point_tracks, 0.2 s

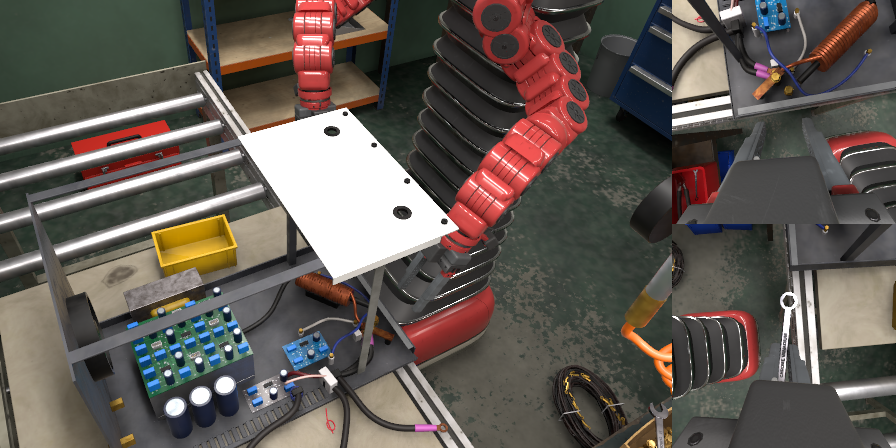R -41 -127 1226, 2 88 47, -94 17 -29, 10. L 139 130 1028, -44 73 52, -40 -68 62, 45. Camera 916, 6 -69 -72
0: (314.6, 111.7, 1.170)
1: (322.8, 164.1, 1.231)
2: (309.9, 166.0, 1.222)
10: (446.0, 247.1, 0.966)
11: (402.1, 280.3, 1.048)
12: (419.3, 307.0, 1.008)

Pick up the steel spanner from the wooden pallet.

0: (320.6, 113.8, 1.171)
1: (327.2, 164.6, 1.238)
2: (319.3, 166.8, 1.229)
10: (446.0, 247.1, 0.966)
11: (402.1, 280.3, 1.048)
12: (419.3, 306.9, 1.008)
